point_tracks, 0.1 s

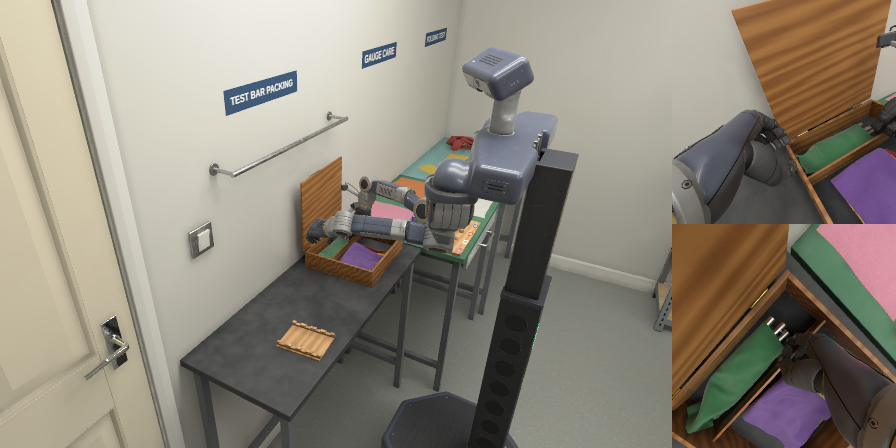R 61 57 1912, -38 89 -25, 16 33 93, 0, tips 33 78 95, 29 109 122, 5 40 64, -10 37 59, -22 38 54. L -42 54 1711, 7 57 82, 80 46 -39, 26, tips 15 -26 124, 21 -68 125, 4 -67 125, -13 -68 121, -28 -70 109. Base. Camera 1831, 1 -88 -48
0: (360.8, 211.0, 1.941)
1: (349.6, 236.1, 1.902)
2: (350.3, 237.5, 1.921)
3: (0.033, 0.078, 0.095)
4: (0.029, 0.109, 0.122)
5: (0.005, 0.040, 0.064)
6: (-0.010, 0.037, 0.059)
7: (-0.022, 0.038, 0.054)
10: (320.6, 218.8, 1.613)
11: (328.6, 240.8, 1.702)
12: (318.7, 234.8, 1.720)
13: (0.015, -0.026, 0.124)
14: (0.021, -0.068, 0.125)
15: (0.004, -0.067, 0.125)
16: (-0.013, -0.068, 0.121)
17: (-0.028, -0.070, 0.109)
base: (0.000, 0.000, 0.000)

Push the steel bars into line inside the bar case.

0: (360.7, 210.4, 1.935)
1: (350.3, 236.7, 1.908)
2: (351.1, 237.7, 1.927)
4: (0.029, 0.110, 0.122)
7: (-0.022, 0.038, 0.055)
10: (320.6, 218.8, 1.613)
11: (328.7, 240.8, 1.702)
12: (318.7, 234.8, 1.720)
13: (0.015, -0.025, 0.125)
17: (-0.027, -0.070, 0.110)
